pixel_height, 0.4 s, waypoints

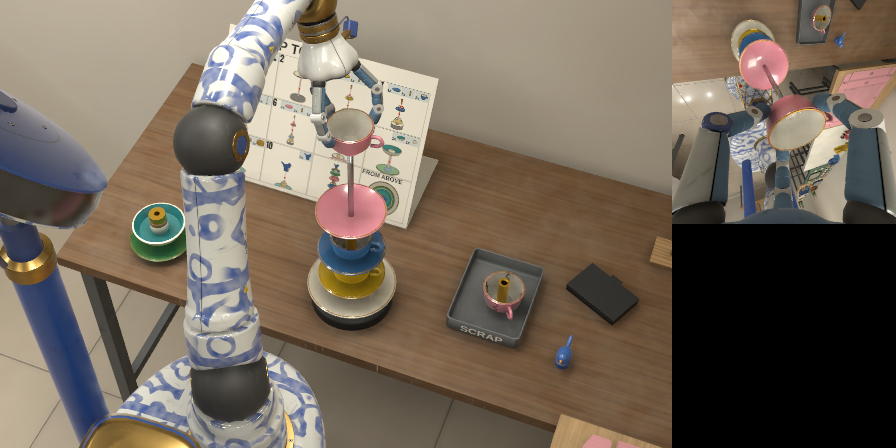R -11 1243 1204, 21 93 -30, 56 -37 -74, 63, tips 0 -26 147, 41 21 147, -41 21 147. Camera 1686, -1 78 63, 100 2 0

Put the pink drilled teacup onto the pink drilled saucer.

R342126432499499499485t500502499i486497498m513496498
